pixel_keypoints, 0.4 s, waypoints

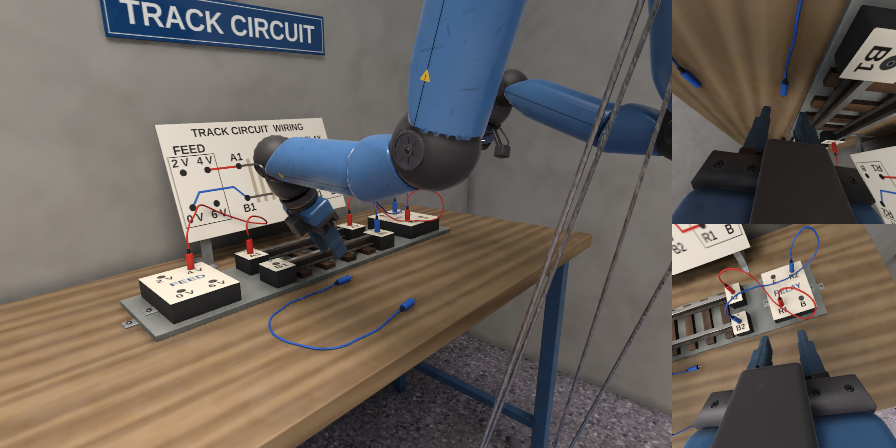R 275 -138 998, -34 62 71, 82 -17 55, 38. L -8 46 824, 42 71 57, -63 -23 74, 38. Base. Camera 342, -4 -97 -26

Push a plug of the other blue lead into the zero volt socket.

R641356500604416500620412500 L476518541494571536513582539 B500500500
